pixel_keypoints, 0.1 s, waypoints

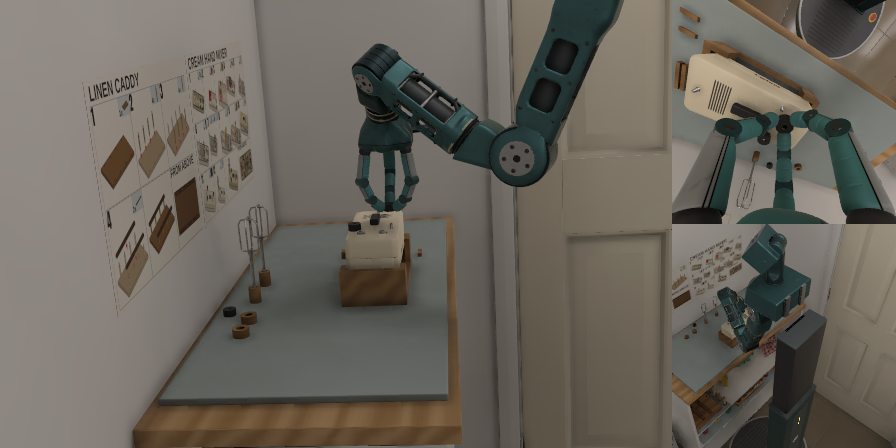R 91 -38 1510, 7 97 25, -14 25 -96, 16, tips 0 -16 152, 15 8 152, -14 8 152. Base. Camera 527, -8 -96 -25

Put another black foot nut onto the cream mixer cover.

R548362502552462498552466507t500509496i489495494m511494493 B500500500
